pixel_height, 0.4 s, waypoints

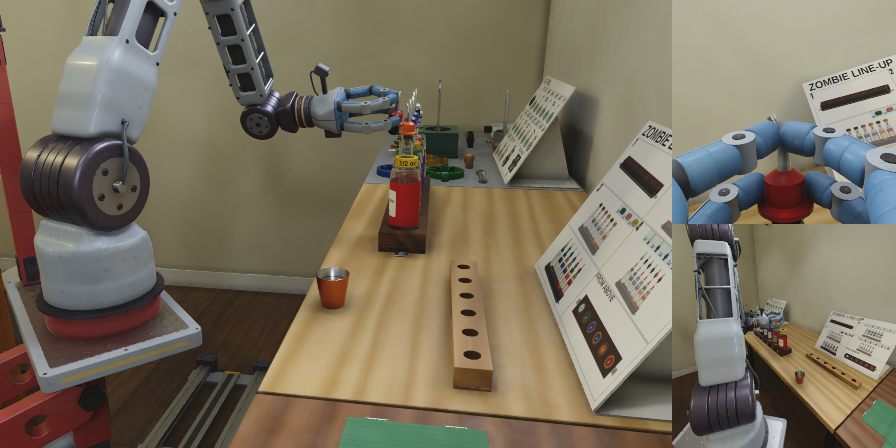R 103 129 1062, 97 -8 -25, -22 27 -94, 0, tips 18 -8 143, 18 5 142, -18 18 146, -18 -18 146. Base. Camera 400, 0 31 95, 100 1 0

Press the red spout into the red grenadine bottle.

R403105272468495491500t500503498i500495498m500481492r500519492 B500500500
